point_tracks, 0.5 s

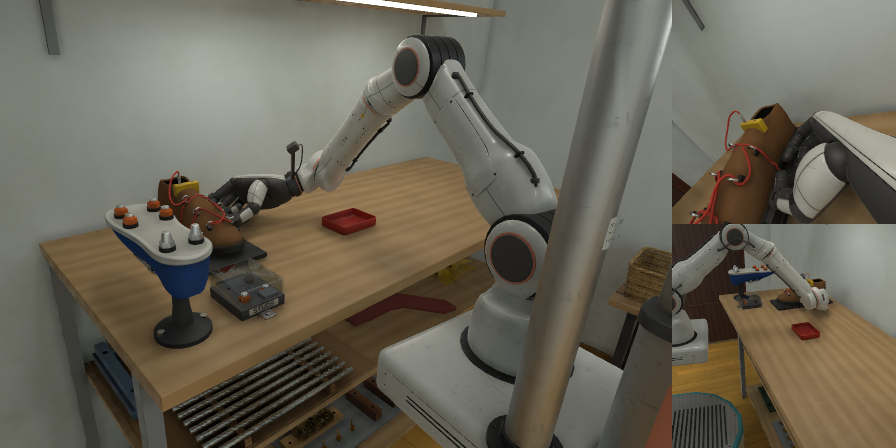R -282 -8 1078, -58 68 -44, -77 -29 57, 7, tips 24 47 154, 25 88 157, 9 62 106, -14 57 94, -30 55 85. Base. Camera 445, 4 -93 -37
0: (249.1, 186.6, 1.130)
1: (218.8, 221.4, 1.070)
2: (211.7, 218.1, 1.086)
3: (0.024, 0.047, 0.154)
4: (0.025, 0.088, 0.157)
5: (0.009, 0.062, 0.106)
6: (-0.014, 0.057, 0.094)
7: (-0.030, 0.055, 0.085)
base: (0.000, 0.000, 0.000)

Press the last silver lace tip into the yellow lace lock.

0: (249.0, 187.8, 1.126)
1: (217.3, 222.3, 1.068)
2: (211.3, 219.5, 1.084)
3: (0.024, 0.049, 0.153)
4: (0.025, 0.086, 0.155)
5: (0.009, 0.062, 0.103)
6: (-0.014, 0.057, 0.092)
7: (-0.030, 0.056, 0.083)
